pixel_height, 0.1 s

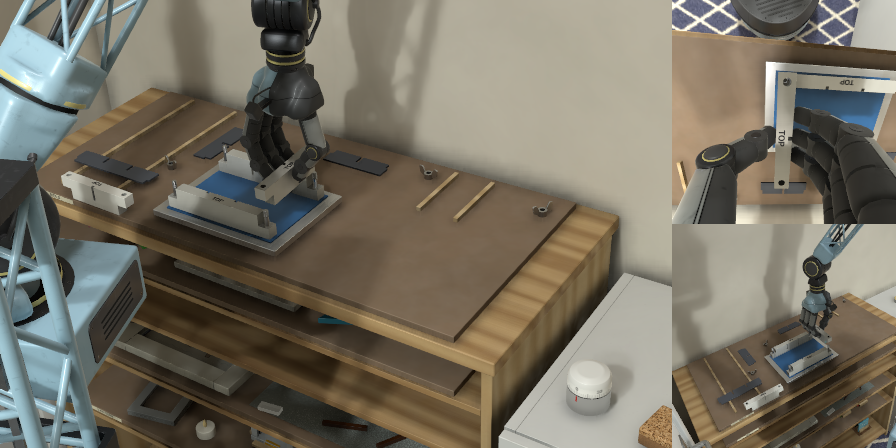R -132 885 1558, -6 100 1, -83 -5 55, 14, tips 0 -20 176, 30 18 178, 0 18 177, -30 18 178. Camera 1010, -3 54 84, 100 6 0

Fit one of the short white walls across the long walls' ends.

R290168118496500502486t500517493i500489496m500491497r500491496
